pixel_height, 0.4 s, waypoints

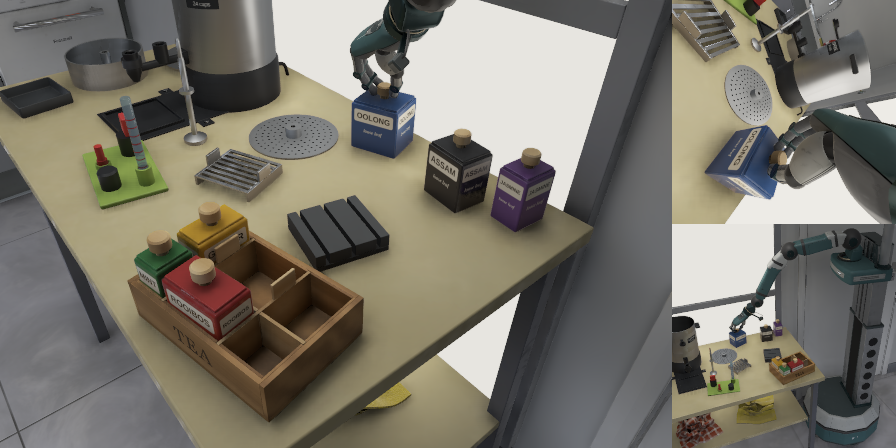R 75 369 823, 26 91 31, -76 0 65, 18, tips 15 30 124, 24 64 125, 6 64 125. Camera 473, 0 62 79, 100 1 0

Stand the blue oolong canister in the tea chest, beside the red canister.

R384086105487521514484t501510497i499495499m500495498
